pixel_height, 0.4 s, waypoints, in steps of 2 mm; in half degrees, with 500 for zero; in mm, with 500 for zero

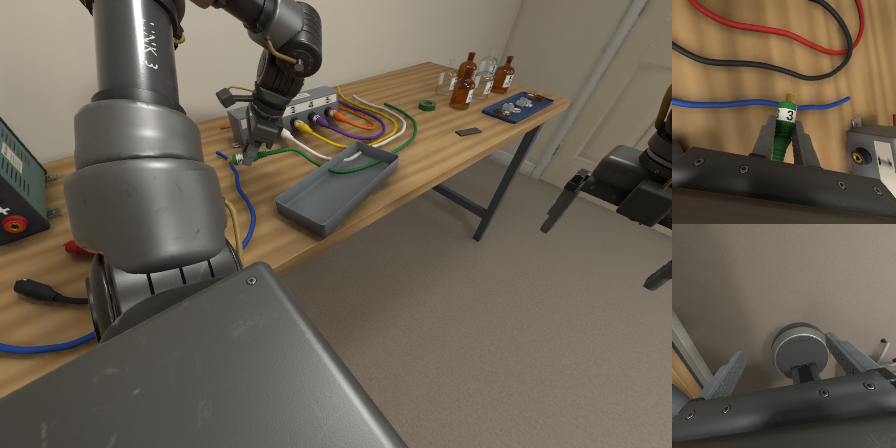R 344 275 237, 0 100 0, 62 0 -79, 110. L -207 338 577, -50 87 4, -25 -18 95, 23. Camera 1227, 0 70 72, 100 0 0

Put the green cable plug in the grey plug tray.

R598248476500500500500 L250161447485463490477
